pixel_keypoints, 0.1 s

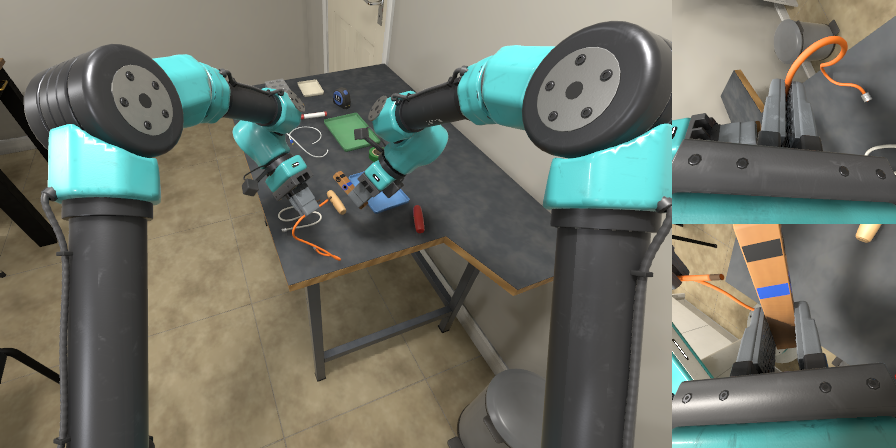R 55 -64 792, -58 54 61, 50 -36 79, 21. L -59 -33 743, 55 83 7, -52 29 80, 4. Camera 1500, 0 -68 -74

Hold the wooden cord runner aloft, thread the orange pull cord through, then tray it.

R556405502518458512522454492 L431399504465467483468461491
